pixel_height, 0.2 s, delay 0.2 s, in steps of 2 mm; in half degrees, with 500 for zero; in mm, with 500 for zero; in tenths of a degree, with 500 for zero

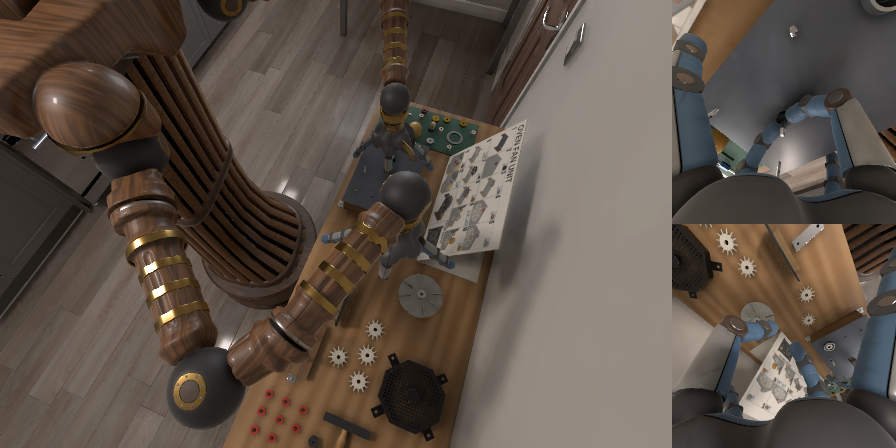R 105 780 271, 0 100 0, 22 0 98, 31, tips 0 -25 179, 145 0 159, 0 25 179, -145 0 159. L 173 995 675, 10 99 -3, -29 0 -96, 15, tips 0 17 161, 126 0 172, 0 -18 161, -127 0 171. Base. Camera 1938, -2 91 41, 100 2 0

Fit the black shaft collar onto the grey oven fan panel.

R385253579500500500501t500500500i501500499m500501500r499500499 L391160470500500500497t500498499i500500500m500501499 B500500500
